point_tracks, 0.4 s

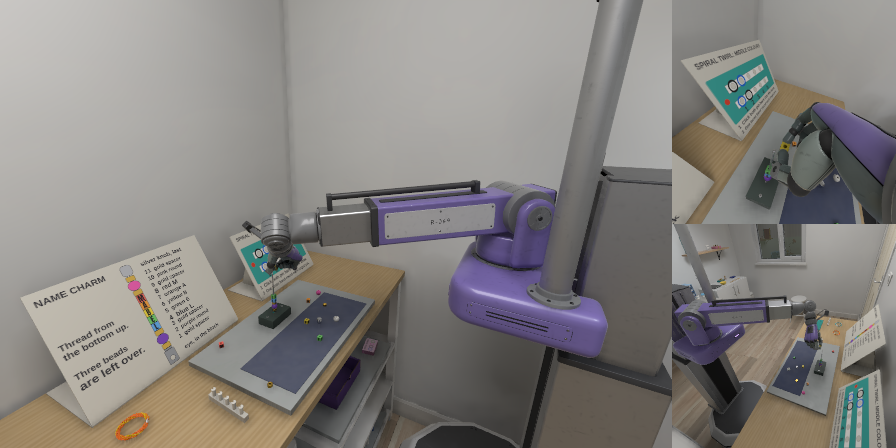R -179 136 931, -39 79 47, 46 -27 84, 0, tips 18 35 104, 19 59 104, 6 34 81, -8 30 72, -17 31 65. Camera 1398, 0 -95 -30
0: (287.1, 237.9, 0.874)
1: (271.9, 270.7, 0.922)
2: (276.2, 268.1, 0.939)
3: (0.018, 0.035, 0.104)
4: (0.019, 0.059, 0.104)
5: (0.006, 0.034, 0.081)
6: (-0.008, 0.030, 0.072)
7: (-0.017, 0.031, 0.065)

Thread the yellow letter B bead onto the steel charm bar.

0: (283.1, 239.2, 0.880)
1: (268.5, 271.5, 0.930)
2: (273.0, 268.8, 0.946)
3: (0.018, 0.036, 0.103)
4: (0.019, 0.056, 0.103)
5: (0.006, 0.035, 0.081)
7: (-0.017, 0.032, 0.065)
